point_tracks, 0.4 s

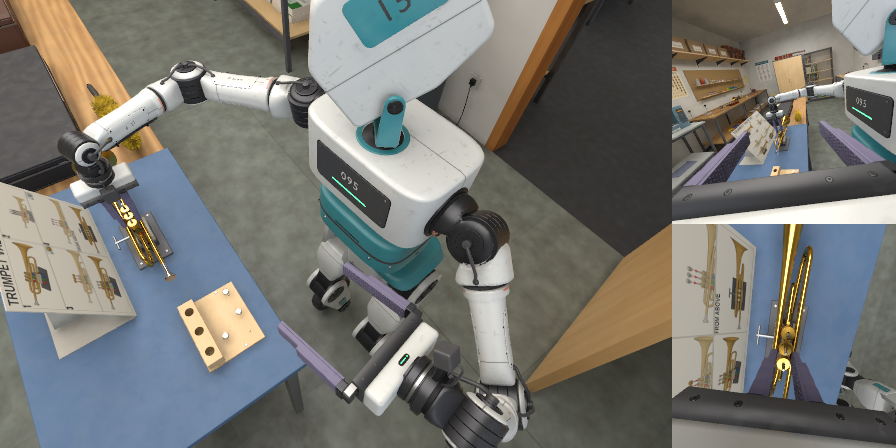R -551 -14 1020, -4 56 83, 81 -47 36, 27. L -24 115 578, -74 -50 46, 68 -55 48, 128. Base. Camera 995, 4 -56 -83
0: (108.4, 189.5, 0.920)
1: (119.8, 221.9, 1.011)
2: (137.3, 213.8, 1.028)
10: (382.1, 350.6, 0.523)
11: (351.3, 268.9, 0.614)
12: (282.8, 332.8, 0.542)
base: (0.000, 0.000, 0.000)

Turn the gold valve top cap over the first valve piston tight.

0: (114.4, 195.8, 0.911)
1: (125.4, 227.9, 1.002)
2: (142.8, 219.6, 1.019)
10: (381.9, 351.3, 0.523)
11: (351.2, 269.4, 0.614)
12: (282.6, 333.4, 0.542)
